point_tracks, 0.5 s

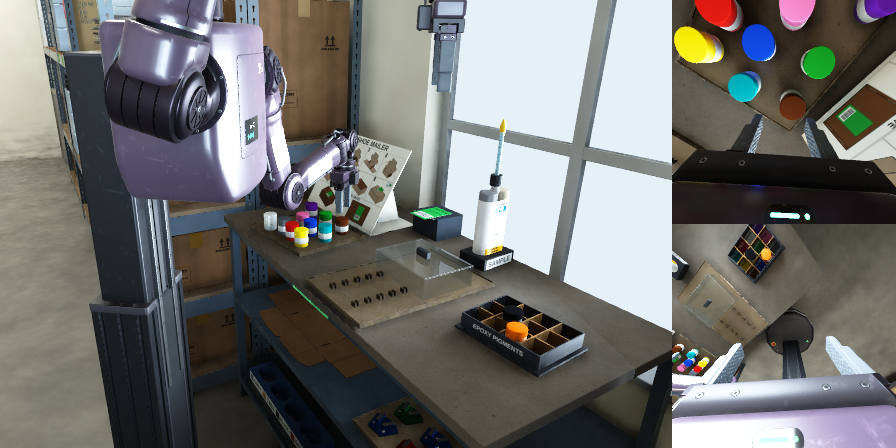R 171 -234 830, -2 94 35, -11 34 -93, 110. L 22 -56 1593, -2 94 34, 38 -31 87, 56. Base. Camera 608, 1 -94 -35
0: (446.7, -0.2, 0.788)
1: (436.9, 76.9, 0.890)
2: (443.4, 83.3, 0.769)
10: (342.8, 167.7, 1.551)
11: (346.3, 201.7, 1.626)
12: (337.5, 208.5, 1.560)
base: (0.000, 0.000, 0.000)

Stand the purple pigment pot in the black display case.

0: (446.6, -0.2, 0.788)
1: (436.9, 76.9, 0.891)
2: (443.4, 83.3, 0.769)
10: (321.4, 159.5, 1.649)
11: (322.8, 191.6, 1.726)
12: (319.5, 198.3, 1.656)
